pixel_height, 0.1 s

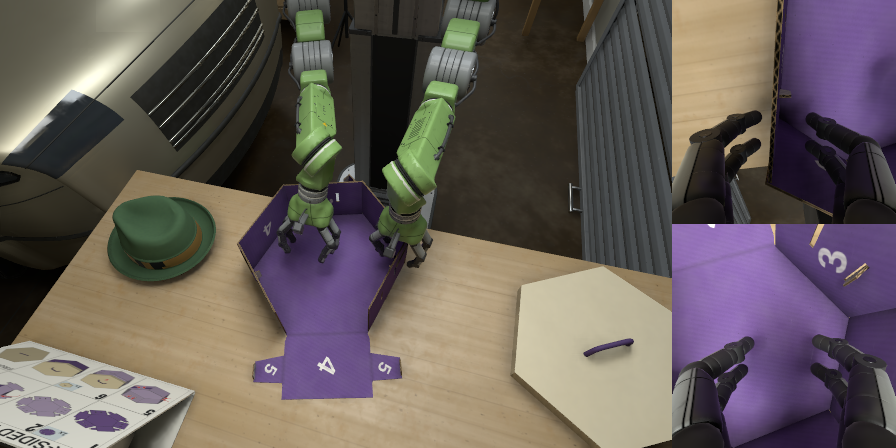R -115 790 460, -18 94 -27, -95 -10 28, 64, tips 18 -41 147, 18 39 147, -18 40 146, -18 -53 147. L 92 782 440, 0 100 1, -90 0 44, 48, tips 18 31 146, 18 -33 147, -18 -36 148, -18 34 147. Base. Camera 868, -5 83 55, 100 6 0

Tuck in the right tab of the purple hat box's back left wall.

R306233124501500500511t500496500i500505500m500505500r500507500 L399252086500500500483t500491498i500515496m500519495r500483496 B500500500
